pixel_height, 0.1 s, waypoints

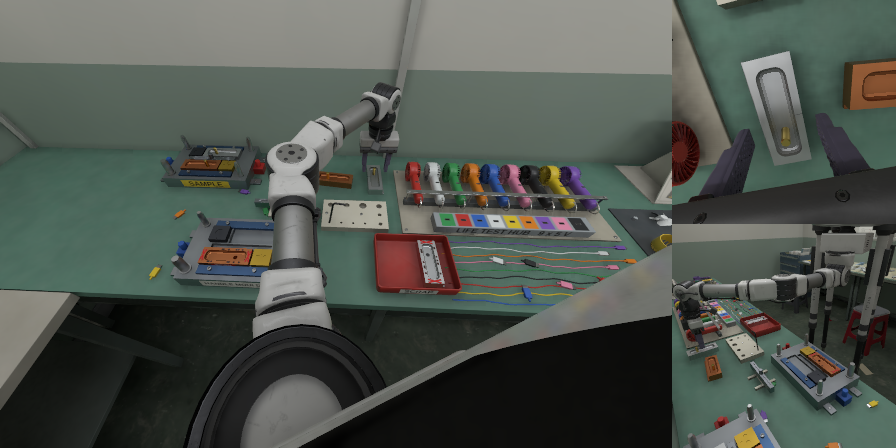R 129 524 646, 1 100 0, -100 1 2, 60. Base. Head -22 52. Camera 585, 0 79 62, 100 0 0

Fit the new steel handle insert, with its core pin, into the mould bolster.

R374172039500501501500 B500500500 E496496
